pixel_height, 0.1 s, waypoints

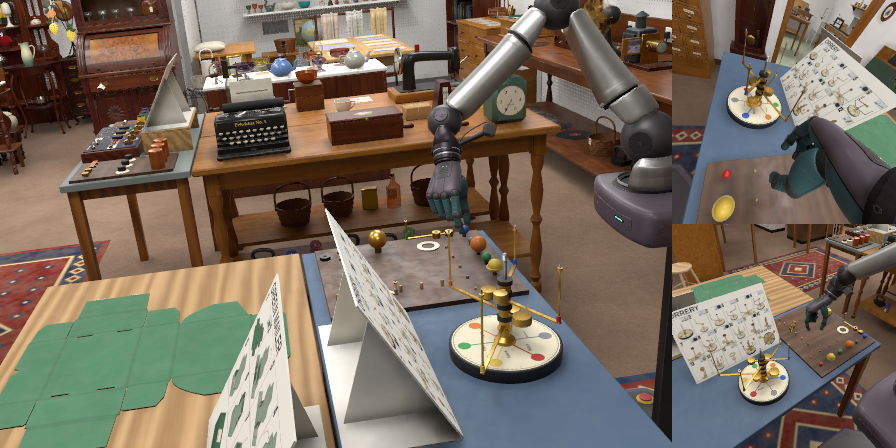R 226 570 1400, 23 97 -11, -41 -1 -91, 23, tips 15 21 124, 15 73 125, 6 43 74, -10 40 66, -21 39 60. Base. Camera 736, -3 36 93, 100 9 0

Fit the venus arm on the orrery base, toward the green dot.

R449220127500506497501t500500500i500500500m500500499r500500500l500500500 B500500500
